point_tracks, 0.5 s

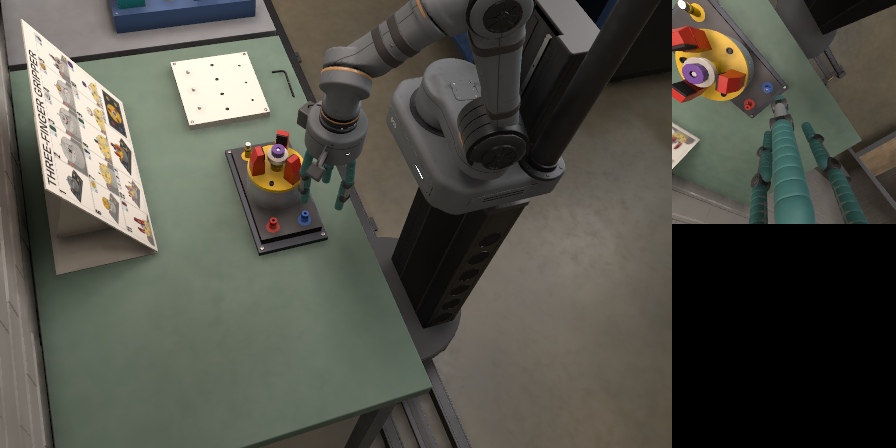R -23 -60 1209, -14 56 82, 92 -24 31, 60. Base. Camera 1138, 12 -56 -82
0: (331.1, 149.5, 1.110)
1: (302.8, 195.8, 1.196)
2: (342.2, 186.4, 1.221)
base: (0.000, 0.000, 0.000)

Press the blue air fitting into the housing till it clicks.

0: (334.6, 145.5, 1.092)
1: (306.3, 193.0, 1.178)
2: (346.3, 183.3, 1.203)
